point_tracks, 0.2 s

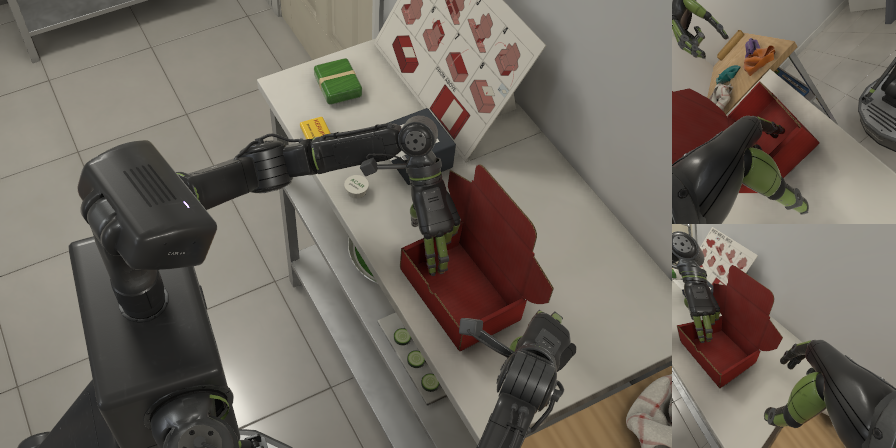R 292 193 1351, -7 35 93, 65 -70 31, 70, tips 15 5 124, 24 89 126, 6 89 125, -10 41 66, -21 39 60. L 172 41 1661, 3 60 80, -30 -76 58, 96, tips 15 12 123, 23 -104 125, 6 -106 125, -10 -38 65, -21 -39 59. Base. Camera 2244, -2 -60 -80
0: (544.8, 328.7, 1.239)
1: (505.1, 368.5, 1.337)
2: (538.3, 325.8, 1.366)
3: (0.015, 0.005, 0.124)
4: (0.024, 0.089, 0.126)
5: (0.006, 0.089, 0.125)
6: (-0.010, 0.041, 0.066)
7: (-0.021, 0.039, 0.060)
10: (428.1, 206.0, 1.564)
11: (414.2, 221.3, 1.694)
12: (435.8, 268.2, 1.627)
13: (0.015, 0.012, 0.123)
14: (0.023, -0.104, 0.125)
15: (0.006, -0.106, 0.125)
16: (-0.010, -0.038, 0.065)
17: (-0.021, -0.039, 0.059)
base: (0.000, 0.000, 0.000)

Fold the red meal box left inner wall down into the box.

0: (545.2, 328.6, 1.240)
1: (505.4, 368.3, 1.338)
2: (538.4, 325.9, 1.366)
4: (0.024, 0.090, 0.126)
5: (0.006, 0.090, 0.125)
6: (-0.010, 0.041, 0.067)
10: (428.5, 207.9, 1.567)
11: (413.9, 222.9, 1.697)
12: (435.3, 270.0, 1.630)
14: (0.024, -0.106, 0.125)
15: (0.007, -0.106, 0.125)
16: (-0.010, -0.041, 0.072)
